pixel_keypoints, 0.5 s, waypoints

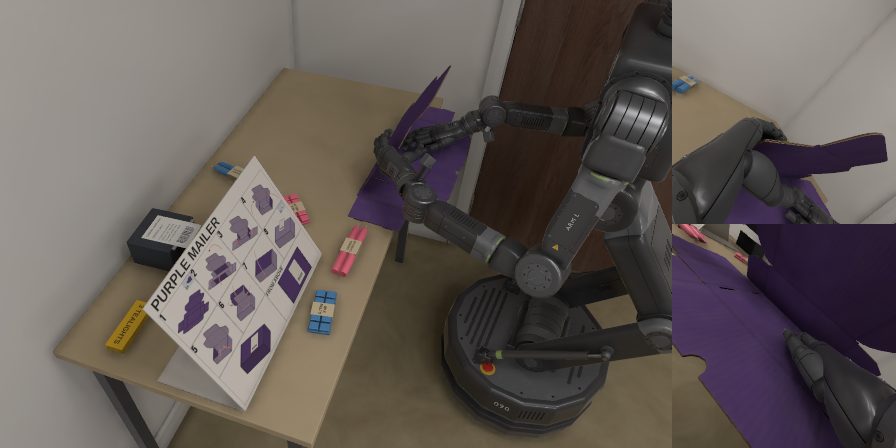R 287 -192 1629, -27 71 65, -96 -21 -17, 30, tips 56 104 75, 26 142 98, 4 154 101, -18 145 98, -40 123 85. L 173 -214 1393, 38 -59 71, 91 39 -15, 72, tips 14 -2 124, 21 -89 126, 4 -89 126, -12 -90 121, -30 -90 109. Base. Camera 1769, 1 -70 -71

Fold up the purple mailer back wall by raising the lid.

R608360507602412505590408508i500501500m500480517r499490510l500500501 L506403510538354485506362513t500500500i500499500m500499500r500498500l502497499 B500500500
